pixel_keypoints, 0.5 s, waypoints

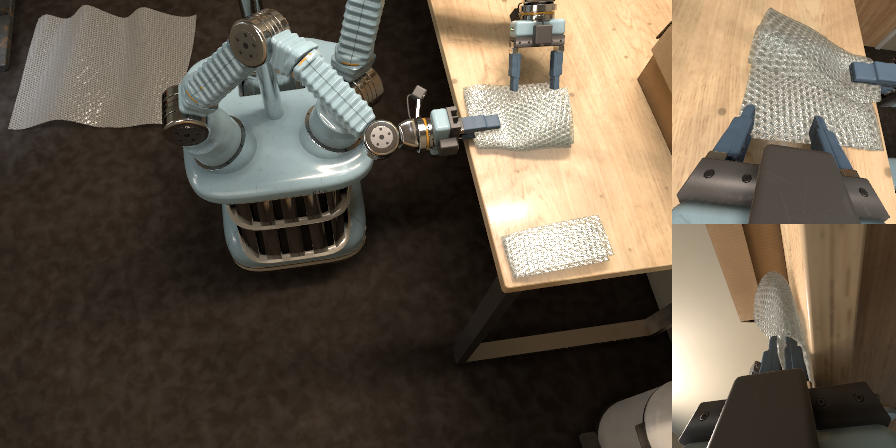R 307 -195 1217, 99 -14 2, 4 41 91, 8. L 400 -282 1248, 5 95 31, -100 4 2, 70. Camera 1930, -4 -40 -91

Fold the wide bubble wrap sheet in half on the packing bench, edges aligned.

R594363500655347503653355498 L694195507674290506715284507
